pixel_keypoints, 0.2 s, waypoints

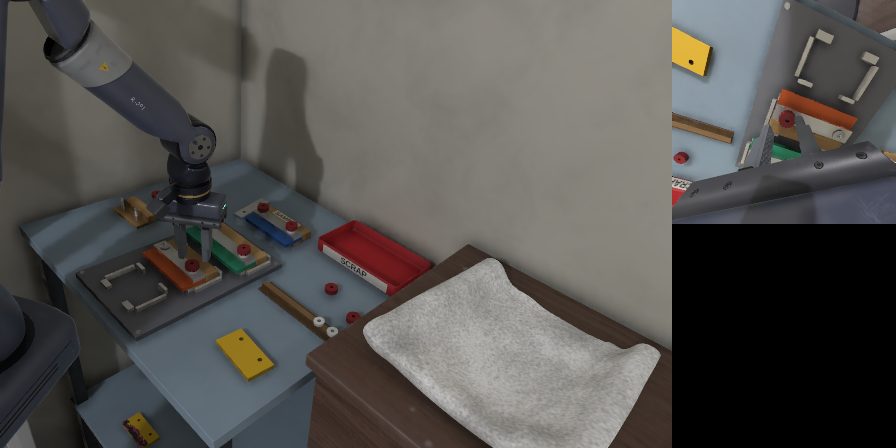R -258 52 940, -10 84 53, -99 -14 3, 33. Camera 652, 10 -84 -53

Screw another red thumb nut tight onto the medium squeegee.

R391458507406537523377549489
